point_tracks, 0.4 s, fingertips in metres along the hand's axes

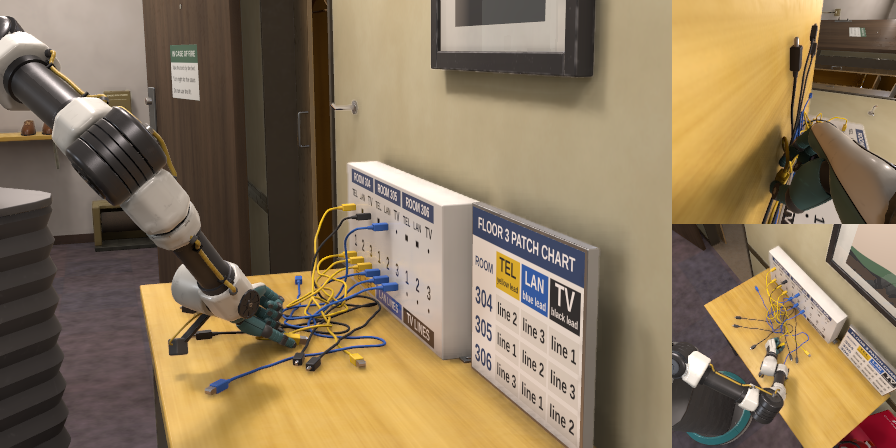R -84 193 1553, 79 53 31, -25 -17 95, 10, tips 15 29 124, 15 65 126, 6 43 74, -10 40 66, -22 39 60. Base. Camera 496, -2 -98 -19
0: (226.0, 301.6, 1.517)
1: (286.8, 340.4, 1.539)
2: (283.1, 335.1, 1.568)
3 thumb: (0.015, 0.029, 0.124)
4 index: (0.015, 0.065, 0.126)
5 middle: (0.006, 0.043, 0.074)
6 ring: (-0.010, 0.040, 0.066)
7 little: (-0.022, 0.039, 0.060)
base: (0.000, 0.000, 0.000)

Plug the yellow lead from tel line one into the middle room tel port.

0: (226.9, 299.6, 1.520)
1: (287.3, 338.1, 1.543)
2: (285.0, 333.0, 1.567)
3 thumb: (0.016, 0.033, 0.124)
4 index: (0.016, 0.058, 0.126)
5 middle: (0.006, 0.044, 0.074)
6 ring: (-0.010, 0.041, 0.066)
